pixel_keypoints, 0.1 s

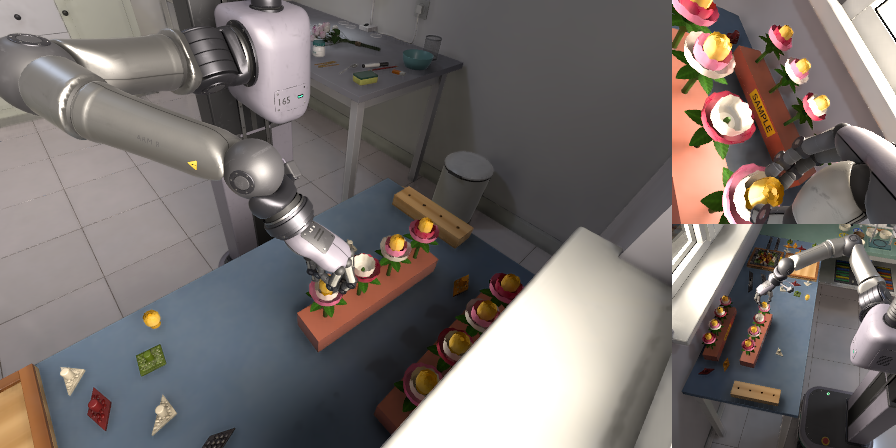R -11 83 493, -6 71 70, 92 30 -23, 21, tips 12 20 105, 20 54 106, 5 55 105, -8 35 48. Base. Camera 549, 6 -71 -70

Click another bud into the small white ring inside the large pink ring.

R495496500477573501506590498t500498500i500504500m500504500r500500500
